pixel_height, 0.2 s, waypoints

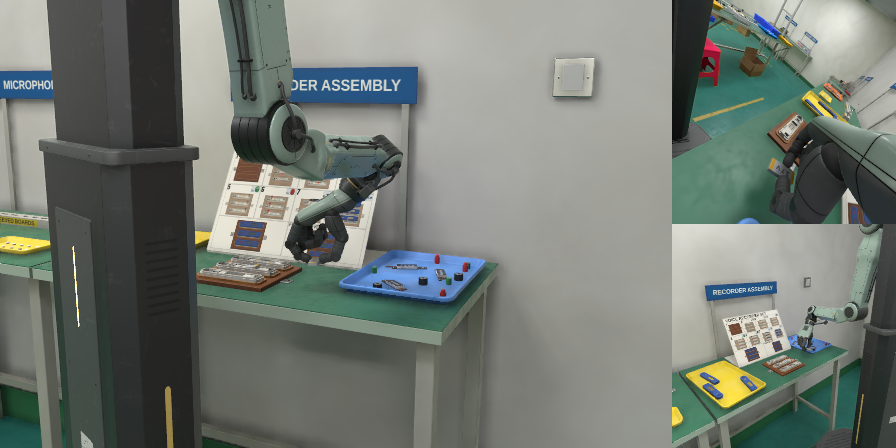R -41 345 1330, -4 100 1, -98 -4 19, 6, tips 22 38 128, 24 72 130, 8 54 78, -13 51 69. Base. Camera 399, 0 19 98, 100 -1 0

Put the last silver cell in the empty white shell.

R295262054500465501494t500503499i500498499m500500500r500500500 B500500500
